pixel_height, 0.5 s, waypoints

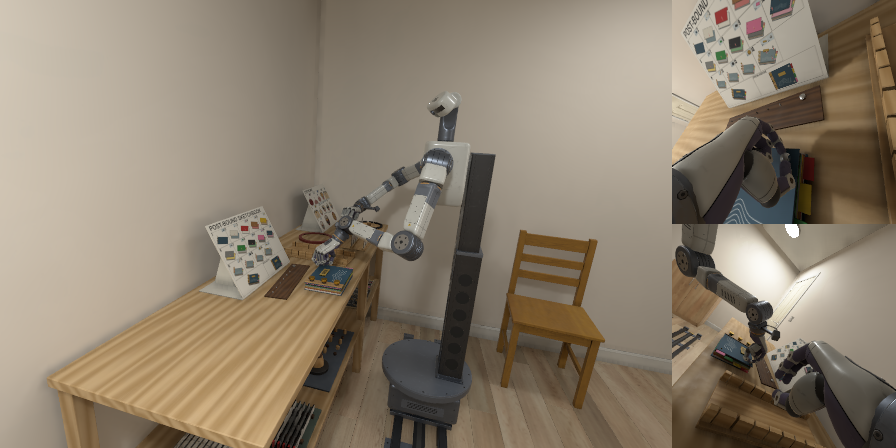R 88 429 1678, -31 76 -57, -36 -65 -67, 14, tips 15 32 124, 24 62 125, 7 61 125, -10 40 66, -21 39 59. L -28 557 1400, 0 100 0, 96 0 29, 3, tips 18 -34 106, 19 -60 108, 6 -45 63, -10 -43 56, -22 -42 51. Base. Camera 590, 1 25 97, 100 -5 0

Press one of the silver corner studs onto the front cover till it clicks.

R347224161500500500499t500500500m500500500r500500500l500500500 L322266030500500500497t501492496i501508496m500500500r500500500l501500500 B500500500
